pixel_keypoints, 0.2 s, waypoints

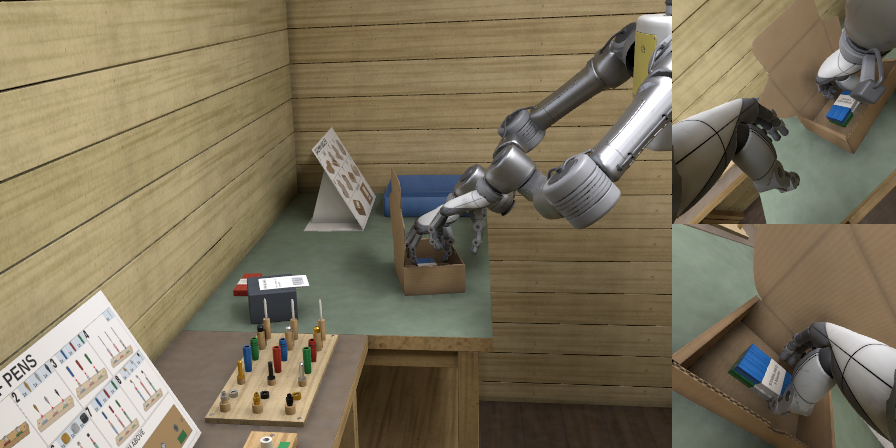R 242 87 2066, -1 88 47, -100 1 -3, 61, tips 12 12 134, 25 89 135, 6 90 135, -11 90 131. L 280 49 1848, -3 95 31, 92 15 -36, 61, tips 12 -12 134, 25 -89 135, 7 -90 135, -11 -90 131. Base. Camera 720, -5 -96 -27

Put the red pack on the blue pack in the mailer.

R596467496611530496576530496t500499500i500500500m500500500r499501500 L624456500639535499601526501t500500500i500500500m500499500r500500500 B500499500
